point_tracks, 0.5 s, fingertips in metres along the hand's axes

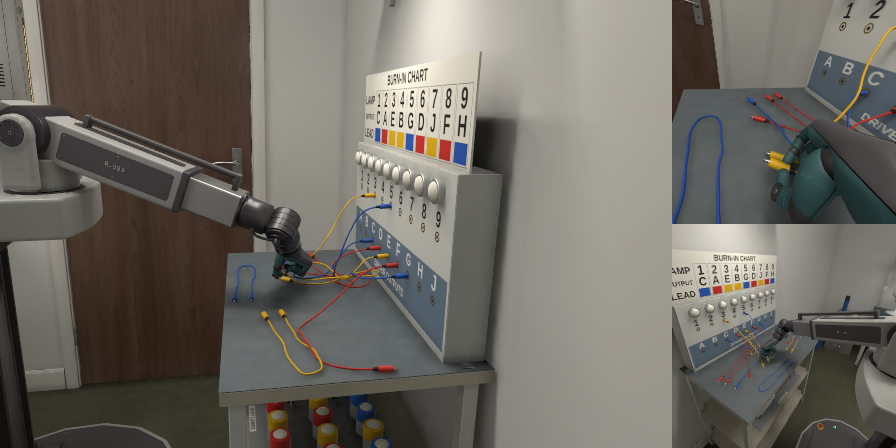R -142 140 1301, -37 81 45, 57 -18 80, 0, tips 17 37 104, 19 58 103, 7 33 70, -8 29 65, -17 31 56. Base. Camera 469, 2 -97 -23
0: (296.7, 239.6, 1.248)
1: (278.9, 276.9, 1.293)
2: (283.9, 274.9, 1.309)
3 thumb: (0.017, 0.037, 0.104)
4 index: (0.019, 0.058, 0.103)
5 middle: (0.007, 0.033, 0.070)
6 ring: (-0.008, 0.029, 0.065)
7 little: (-0.017, 0.031, 0.056)
base: (0.000, 0.000, 0.000)

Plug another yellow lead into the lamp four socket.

0: (304.7, 213.5, 1.219)
1: (290.6, 249.3, 1.285)
2: (297.3, 248.2, 1.295)
3 thumb: (0.019, 0.050, 0.097)
4 index: (0.021, 0.047, 0.097)
6 ring: (-0.008, 0.029, 0.063)
7 little: (-0.016, 0.031, 0.057)
